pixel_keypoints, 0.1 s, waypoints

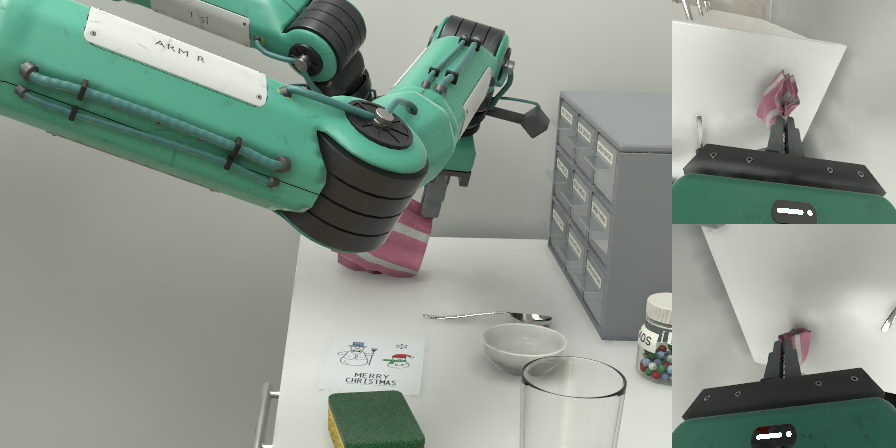R 113 -24 1328, -14 75 65, 1 65 -76, 3. L 41 -44 1318, 26 73 63, 2 -66 75, 3. Camera 440, 2 -96 -28

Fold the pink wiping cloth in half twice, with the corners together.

R613347500593458501595481499 L507320499533435498533450500
